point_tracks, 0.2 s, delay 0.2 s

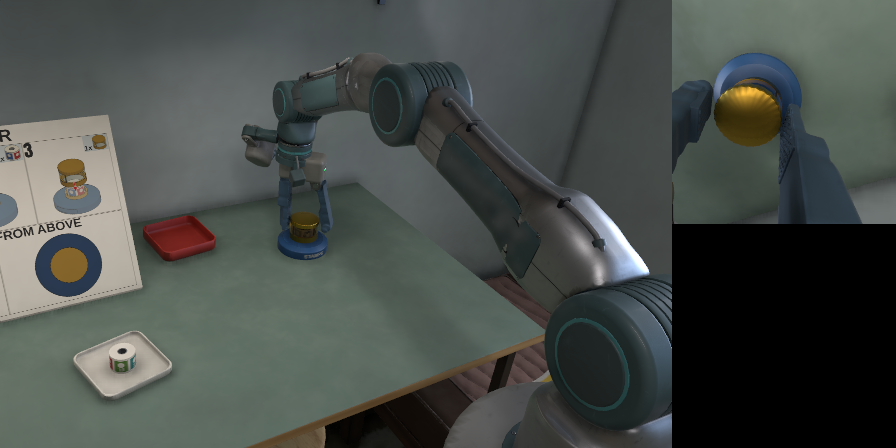R -93 -5 1324, -10 87 49, -98 -16 8, 66. Base. Camera 1553, 11 -86 -50
0: (292.4, 165.2, 1.265)
1: (309.4, 224.2, 1.321)
2: (266.6, 217.1, 1.327)
base: (0.000, 0.000, 0.000)

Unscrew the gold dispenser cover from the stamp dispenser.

0: (297.0, 162.0, 1.279)
1: (307.2, 225.2, 1.316)
2: (278.1, 209.0, 1.361)
